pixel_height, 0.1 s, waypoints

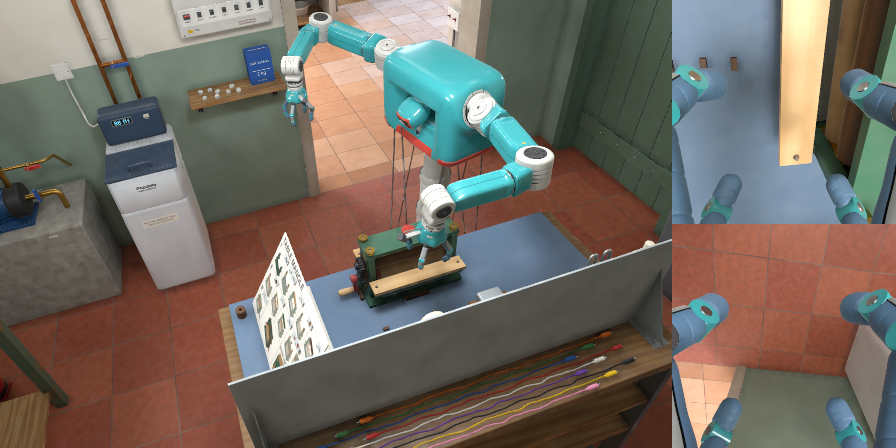R -231 1032 1771, 0 100 -1, -94 0 34, 86, tips 0 -50 123, 50 0 123, 0 50 123, -50 0 123. L 171 1039 997, -6 99 15, -90 -12 42, 87, tips 0 50 123, 50 0 122, 0 -50 123, -50 0 123. Base. Camera 1292, -6 67 74, 100 8 0

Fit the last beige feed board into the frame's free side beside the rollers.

R299116260500501500501t500500499i499500500m500500501r500500501 L427240299500501500499t500500500i501500500m500500500r500500500 B500500500
